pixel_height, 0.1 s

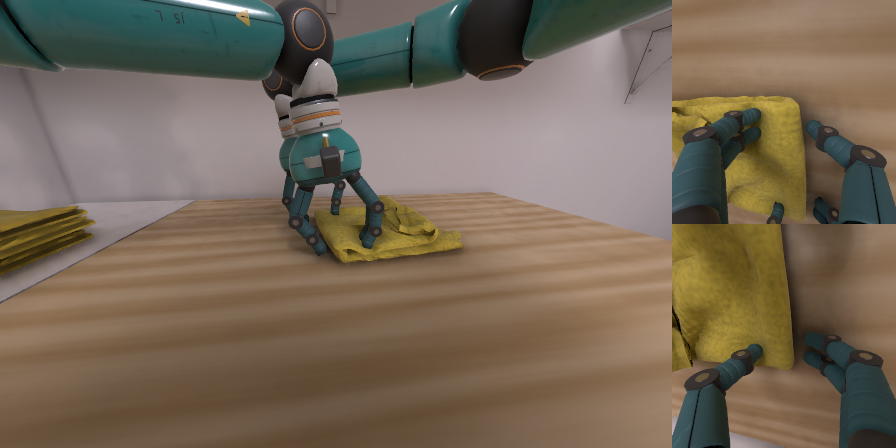R -35 133 434, 22 98 2, -96 22 -15, 45, tips 0 -33 146, 12 30 146, -12 30 146. L 9 132 295, 20 98 2, -98 20 -8, 49, tips 0 33 145, 12 -33 147, -12 -33 147. Base. Head -18 20. Camera 155, 0 34 94, 100 0 0

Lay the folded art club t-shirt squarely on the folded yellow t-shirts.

R319213019500500499496t500505499i500498500m500498500 L343241020500500499497t500497500i500504500m500503500 B500500500 E500501
